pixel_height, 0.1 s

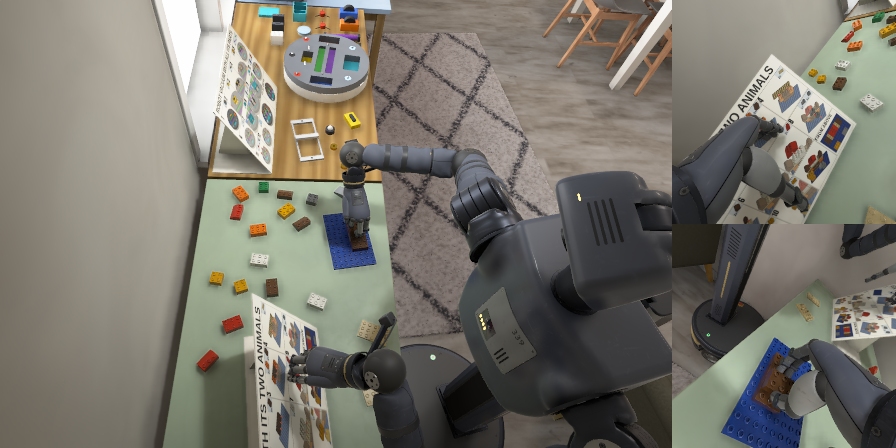R 151 1107 731, 0 100 0, 19 0 -98, 27, tips 15 25 124, 23 67 125, 6 67 125, -10 42 56, -22 42 51. L 48 957 261, 0 100 0, 94 0 -34, 96, tips 15 12 123, 21 -106 124, 4 -106 125, -13 -107 122, -28 -104 102. Base. Camera 1159, 6 83 55, 100 -8 0

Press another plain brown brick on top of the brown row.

R357225050500500500485t501518495i499491498m500491497r500500501l500500500 L323370202 B500500500
